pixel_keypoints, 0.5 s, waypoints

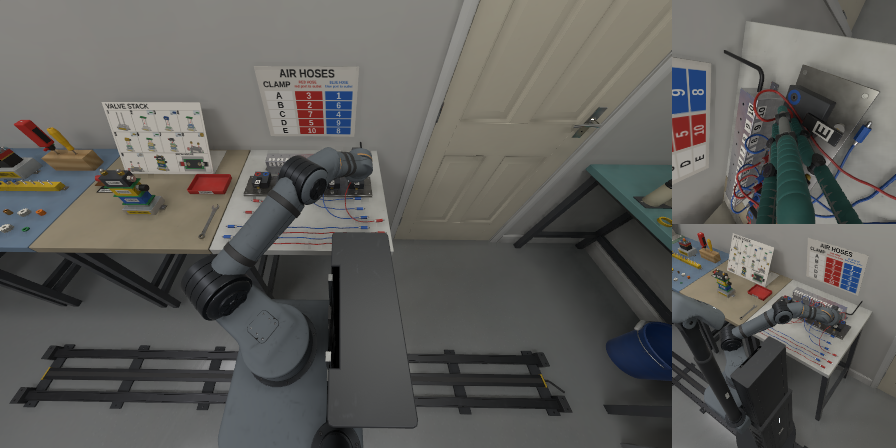R 71 -223 968, 0 -14 99, 86 51 7, 21. Base. Head -89 52. Camera 1547, 0 -61 -79

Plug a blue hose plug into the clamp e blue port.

R508408396501412411511425410 B499500500 E501500
